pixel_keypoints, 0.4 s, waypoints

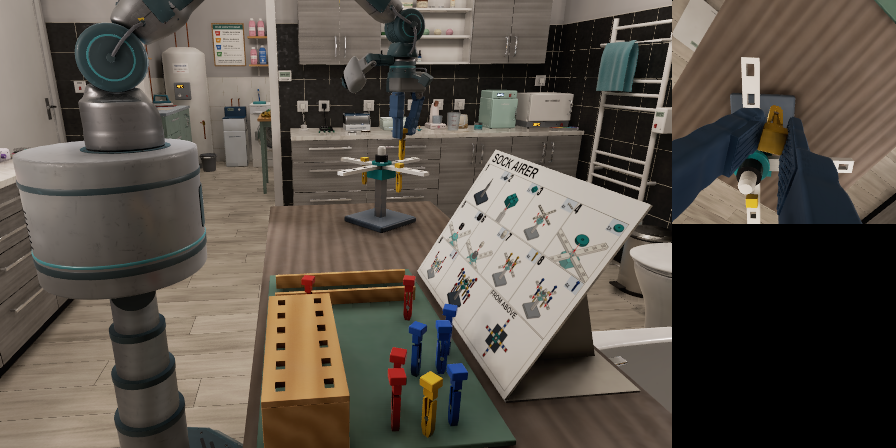R 160 -228 1166, -1 95 30, -88 13 -45, 18. Base. Camera 413, -1 -95 -31

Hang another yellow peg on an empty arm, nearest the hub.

R559300617560365611555366616
